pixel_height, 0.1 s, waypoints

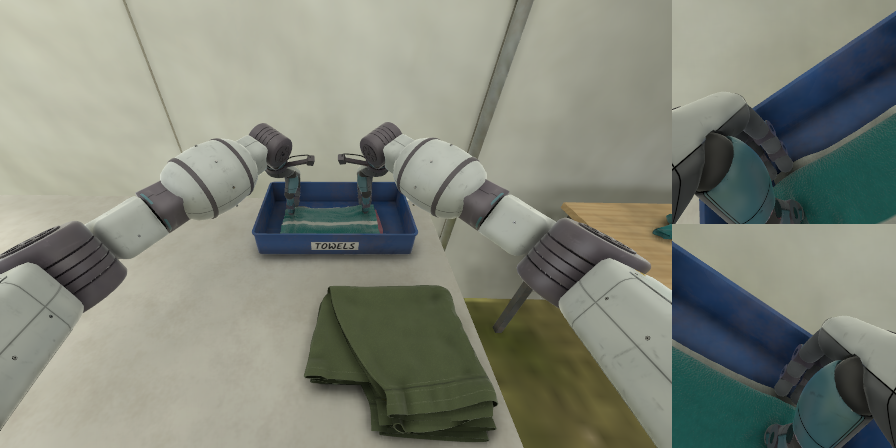R 93 504 727, 0 99 -14, 1 14 99, 34, tips 21 31 153, 30 85 155, 6 86 154. L -140 505 722, 0 99 -14, -1 -14 -99, 34, tips 21 -31 153, 29 -85 155, 6 -86 154. Base. Head 0 39. Camera 555, 0 63 78, 100 0 0

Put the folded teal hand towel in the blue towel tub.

R363205043500500500501t500501500i500500500m500500500 L292206044500500500499t500500500i500500499m500500500 B500500500 E504501
